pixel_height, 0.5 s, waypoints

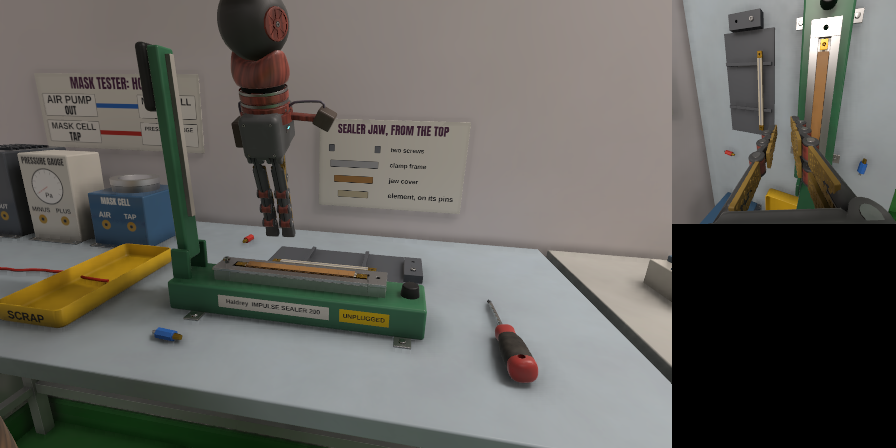R -82 161 560, 6 95 31, -11 31 -94, 22. Base. Camera 296, 1 29 96, 100 -3 0

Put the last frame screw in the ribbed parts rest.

R225237112467495516500 B500500500
